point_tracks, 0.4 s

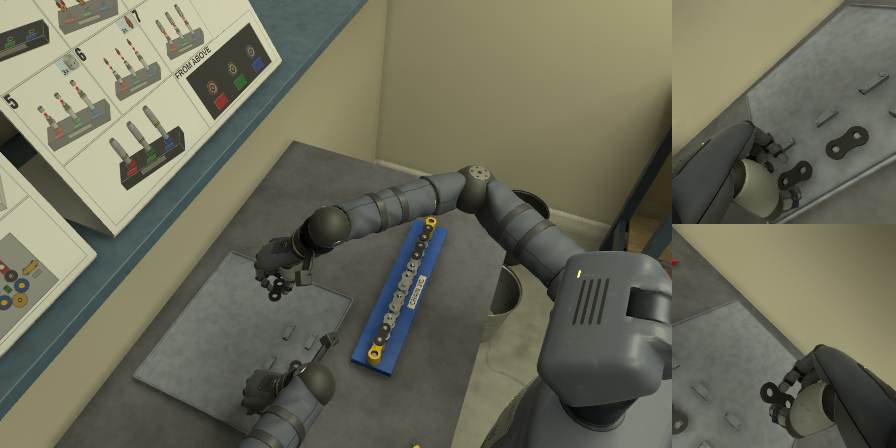R -119 129 1093, -1 68 73, -97 -18 15, 7, tips 15 32 124, 15 63 125, 7 45 63, -10 42 56, -22 41 51. L -126 351 1058, -1 68 73, 90 32 -29, 19, tips 15 -23 124, 15 -71 125, 6 -44 74, -10 -40 66, -22 -39 59. Base. Camera 1056, 1 -68 -74
0: (271.8, 248.5, 1.005)
1: (282.5, 288.0, 1.091)
2: (269.8, 285.3, 1.095)
3: (0.015, 0.032, 0.124)
4: (0.015, 0.063, 0.125)
5: (0.007, 0.045, 0.063)
6: (-0.010, 0.042, 0.056)
7: (-0.022, 0.041, 0.051)
10: (265.4, 372.7, 0.970)
11: (279.3, 406.1, 1.052)
12: (262.1, 397.9, 1.063)
13: (0.015, -0.023, 0.124)
14: (0.015, -0.071, 0.125)
15: (0.006, -0.044, 0.074)
16: (-0.010, -0.040, 0.066)
17: (-0.022, -0.039, 0.059)
base: (0.000, 0.000, 0.000)

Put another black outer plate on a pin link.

0: (271.7, 248.5, 1.004)
1: (280.8, 287.6, 1.091)
2: (271.4, 285.6, 1.094)
3: (0.016, 0.042, 0.121)
4: (0.017, 0.053, 0.122)
6: (-0.011, 0.042, 0.057)
10: (265.7, 376.4, 0.981)
11: (279.2, 409.0, 1.064)
12: (262.4, 401.0, 1.074)
13: (0.016, -0.023, 0.124)
14: (0.015, -0.070, 0.125)
17: (-0.021, -0.039, 0.059)
